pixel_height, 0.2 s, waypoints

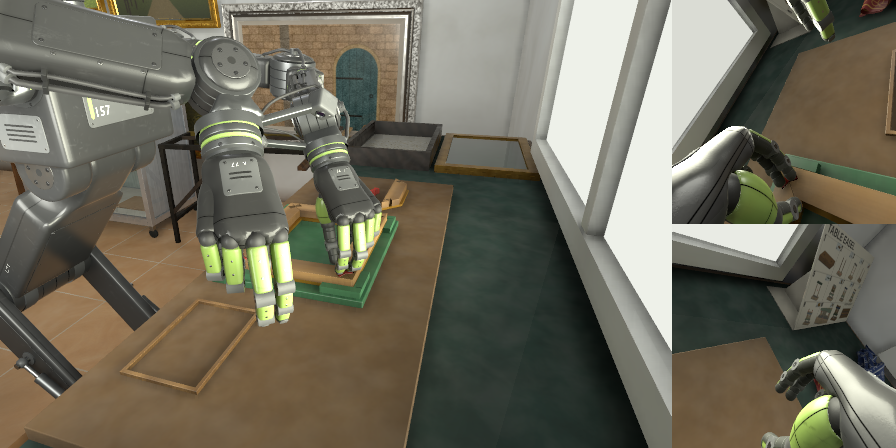R -69 238 357, 0 100 0, 30 0 -95, 43, tips 15 17 124, 24 76 125, 6 76 125, -10 41 66, -21 39 60. L 4 306 544, 0 100 -2, -47 2 88, 16, tips 15 -29 124, 23 -61 124, 6 -61 124, -10 -40 66, -21 -39 60. Base. Camera 368, 0 41 91, 100 0 0

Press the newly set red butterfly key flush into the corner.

R267294129t499500500i501501500r500500500l501500500 L338265052503500501506t500500500i502493503m501494503r500500500l500500500 B500500500
